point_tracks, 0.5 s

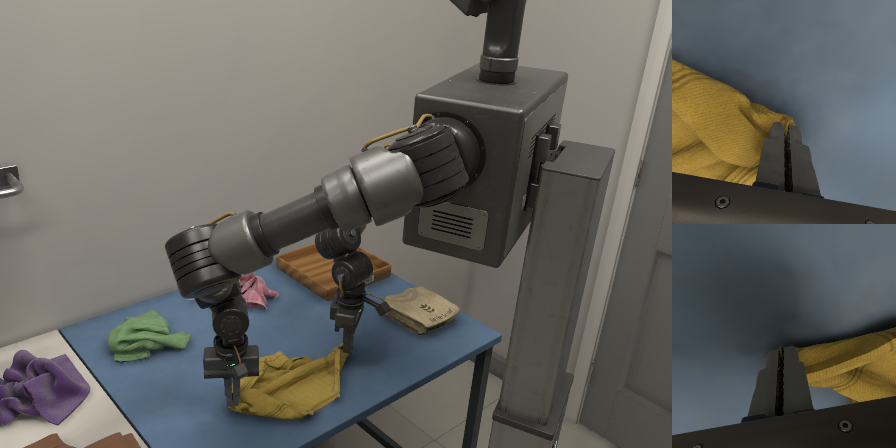R 29 295 1586, -4 91 41, -24 39 -89, 3. L -218 370 1390, -4 91 42, -99 2 -14, 3. Base. Camera 1755, 4 -91 -41
0: (349.4, 302.6, 1.537)
1: (348.0, 342.8, 1.596)
2: (345.9, 348.1, 1.576)
10: (230.3, 351.1, 1.339)
11: (226.3, 398.3, 1.388)
12: (237.2, 397.7, 1.391)
base: (0.000, 0.000, 0.000)

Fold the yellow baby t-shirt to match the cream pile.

0: (348.7, 302.8, 1.536)
1: (349.0, 340.0, 1.607)
2: (344.2, 351.5, 1.563)
10: (229.1, 351.6, 1.339)
11: (218.6, 399.1, 1.386)
12: (242.4, 397.7, 1.393)
